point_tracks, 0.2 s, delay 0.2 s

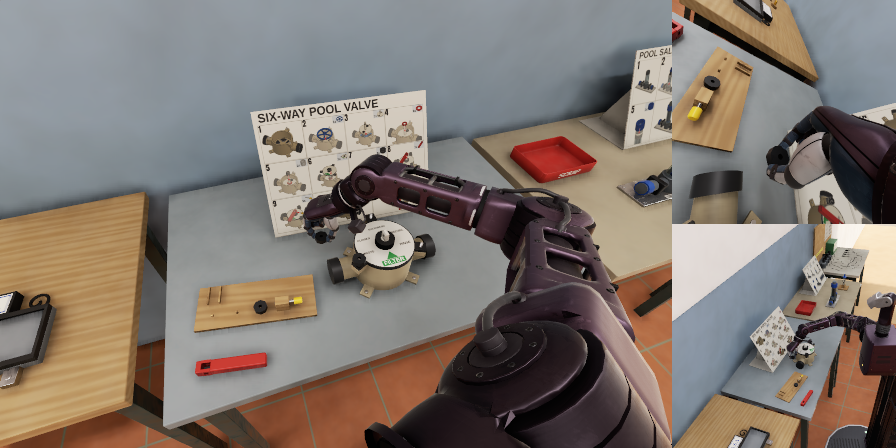R -32 26 698, 0 66 75, -96 -21 19, 11, tips 13 22 104, 13 54 106, 6 38 52, -8 34 48, -18 35 43. Base. Camera 1462, 0 -66 -75
0: (317.3, 194.1, 0.608)
1: (326.8, 236.6, 0.695)
2: (312.8, 233.4, 0.701)
3: (0.013, 0.022, 0.104)
4: (0.013, 0.054, 0.106)
5: (0.006, 0.038, 0.052)
6: (-0.008, 0.034, 0.048)
7: (-0.018, 0.035, 0.043)
base: (0.000, 0.000, 0.000)

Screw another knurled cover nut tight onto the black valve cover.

0: (358.6, 167.0, 0.622)
1: (360.5, 211.8, 0.710)
2: (351.8, 209.4, 0.715)
3: (0.013, 0.036, 0.100)
4: (0.015, 0.040, 0.101)
6: (-0.009, 0.035, 0.047)
